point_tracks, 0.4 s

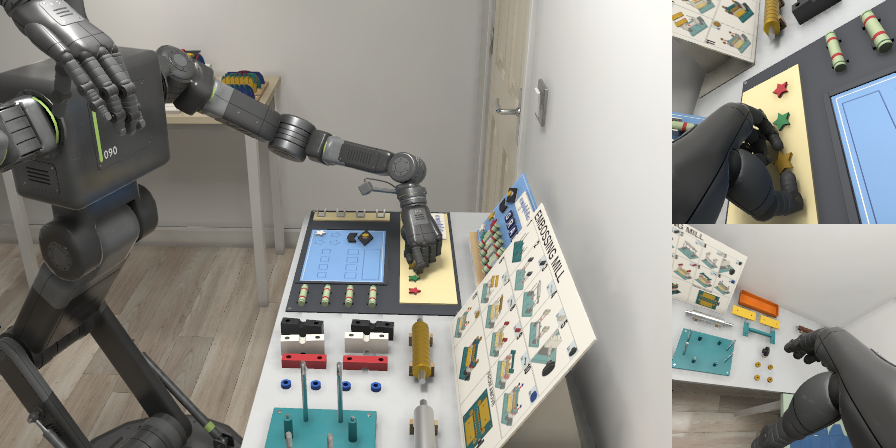R -287 -131 900, 2 90 44, 89 18 -41, 96, tips 15 -12 123, 21 106 124, 4 106 125, -13 107 122, -28 104 102. L 172 99 1660, 2 90 44, -23 -42 88, 14, tips 17 -27 107, 18 -67 108, 6 -44 74, -10 -40 66, -21 -39 60. Base. Camera 818, -2 -90 -44
0: (77.9, 10.2, 0.847)
1: (58.7, 107.0, 0.924)
2: (132.8, 119.1, 0.876)
3: (0.015, -0.012, 0.123)
4: (0.021, 0.106, 0.124)
5: (0.004, 0.106, 0.125)
6: (-0.013, 0.107, 0.122)
7: (-0.028, 0.104, 0.102)
10: (414.3, 219.0, 1.607)
11: (410.5, 264.5, 1.675)
12: (415.5, 271.8, 1.645)
13: (0.017, -0.027, 0.107)
14: (0.018, -0.067, 0.108)
15: (0.006, -0.044, 0.074)
16: (-0.010, -0.040, 0.066)
17: (-0.021, -0.039, 0.060)
base: (0.000, 0.000, 0.000)

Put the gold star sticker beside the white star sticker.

0: (77.9, 10.2, 0.847)
1: (58.8, 107.0, 0.924)
2: (132.8, 119.1, 0.876)
10: (414.2, 219.1, 1.607)
11: (410.9, 265.3, 1.672)
12: (414.9, 271.1, 1.648)
13: (0.017, -0.033, 0.105)
14: (0.018, -0.062, 0.106)
15: (0.006, -0.044, 0.073)
16: (-0.010, -0.040, 0.065)
17: (-0.021, -0.039, 0.059)
